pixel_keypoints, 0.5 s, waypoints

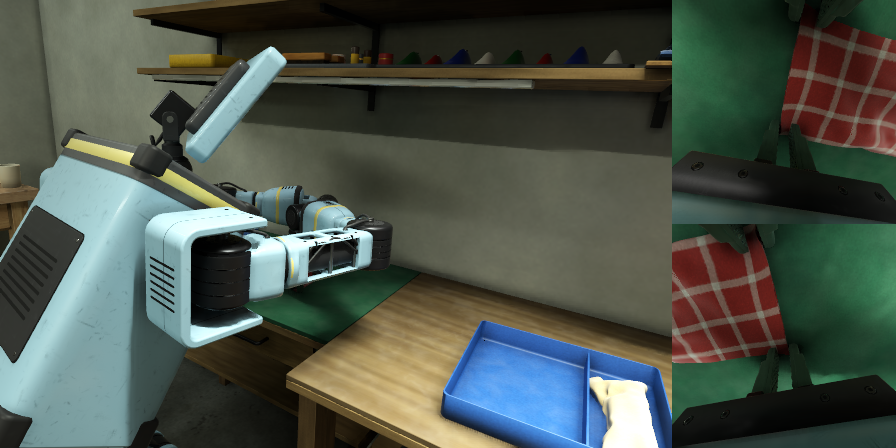R -112 177 1216, -11 95 31, 87 24 -42, 16. L -52 150 1325, -12 94 31, -85 -26 45, 15. Base. Camera 513, 5 -96 -27

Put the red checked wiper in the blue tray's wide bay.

R460532505453589502460593506 L483517504476570502483573506 B500500500
